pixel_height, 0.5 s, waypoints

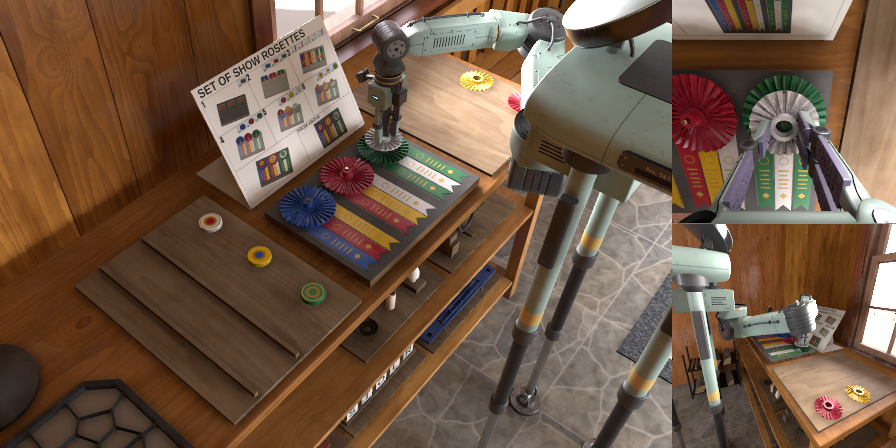R 117 1049 1315, -1 100 -1, 65 1 76, 33. Base. Camera 1132, 0 72 69, 100 0 0

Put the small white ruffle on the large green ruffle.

R383132076500500500496 B500500500
